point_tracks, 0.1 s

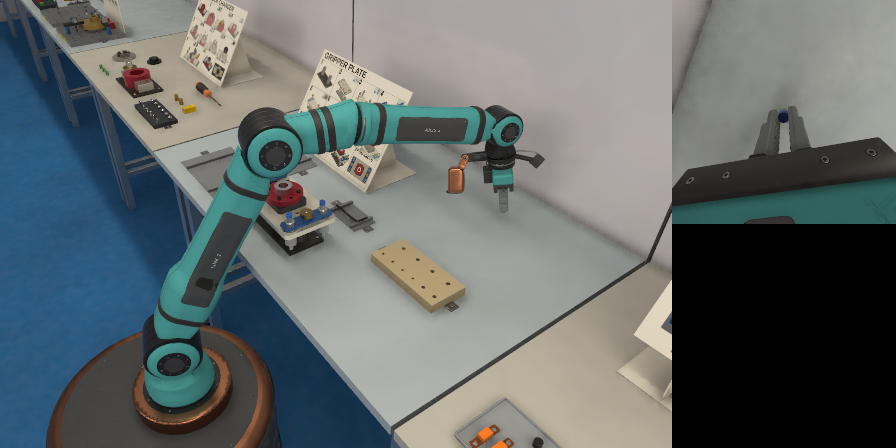R 433 -50 1418, 21 81 55, -18 59 -79, 13. Base. Camera 1700, -1 -80 -59
0: (500.7, 163.3, 1.352)
1: (502.4, 200.1, 1.431)
2: (503.1, 207.3, 1.405)
base: (0.000, 0.000, 0.000)

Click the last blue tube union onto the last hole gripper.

0: (478.5, 149.3, 1.329)
1: (481.3, 188.5, 1.405)
2: (482.0, 192.8, 1.389)
